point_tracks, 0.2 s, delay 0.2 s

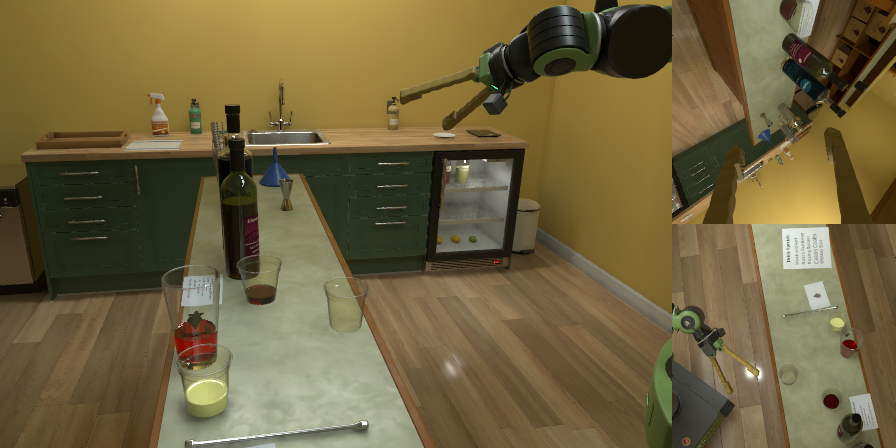R 166 -206 990, -61 23 76, -78 -32 -53, 96. Camera 515, 1 -94 -34
0: (480.4, 80.6, 0.899)
1: (448.2, 122.3, 1.021)
2: (403.6, 94.6, 0.960)

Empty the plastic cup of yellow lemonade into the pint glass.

0: (432.1, 95.2, 0.957)
1: (407.6, 152.0, 1.054)
2: (363.8, 112.0, 1.021)
